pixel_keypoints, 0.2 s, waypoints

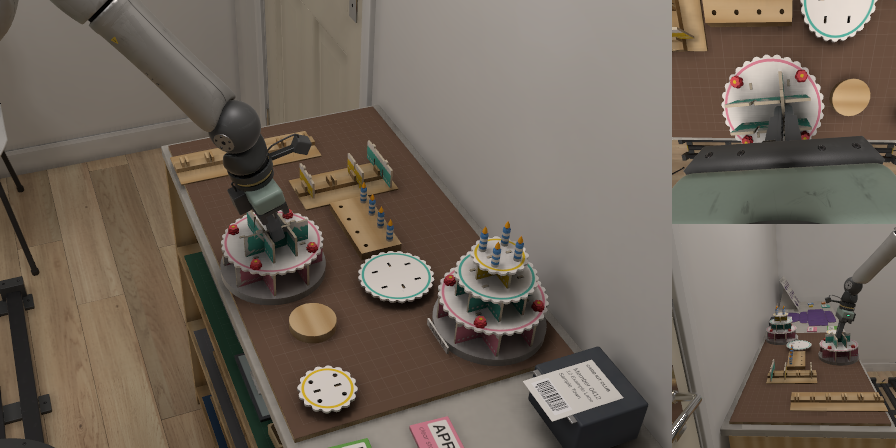R -99 12 1434, 22 69 69, 44 56 -70, 3. Base. Camera 1004, 1 -79 -62

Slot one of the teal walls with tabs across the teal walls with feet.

R418431500434500505444520496 B500500500
